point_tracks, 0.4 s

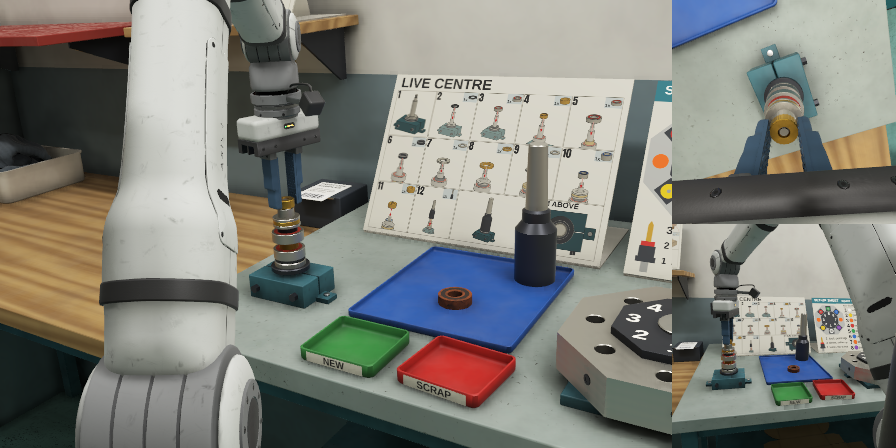R -74 -39 1037, 6 94 32, -74 26 -62, 25. Base. Camera 446, -6 -94 -32
0: (276.6, 113.3, 0.999)
1: (296.0, 192.5, 1.051)
2: (271.4, 199.9, 1.023)
base: (0.000, 0.000, 0.000)

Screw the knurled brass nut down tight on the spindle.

0: (277.3, 113.4, 0.999)
1: (291.1, 195.3, 1.040)
2: (277.6, 197.1, 1.035)
